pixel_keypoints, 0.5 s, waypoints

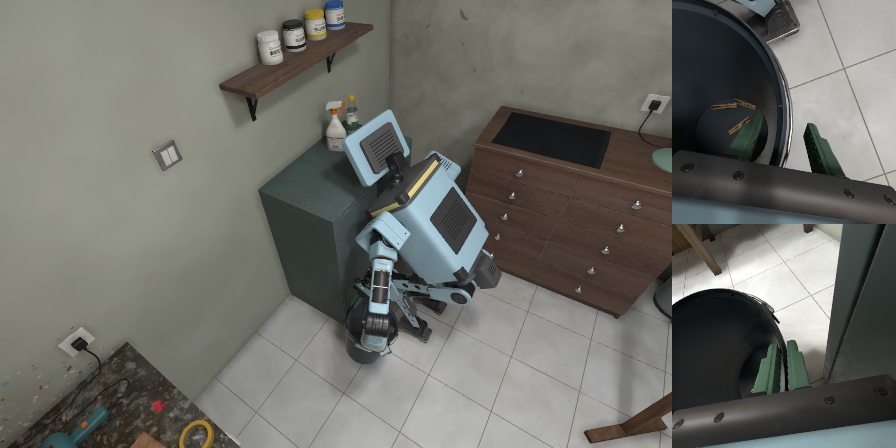R 99 440 1913, -54 84 5, -65 -46 60, 10. L 255 618 1777, 40 44 81, 39 71 -58, 52. Camera 1949, -9 -71 -70

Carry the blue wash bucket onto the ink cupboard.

R529592500518621503516618497 L549668504549692499543673501
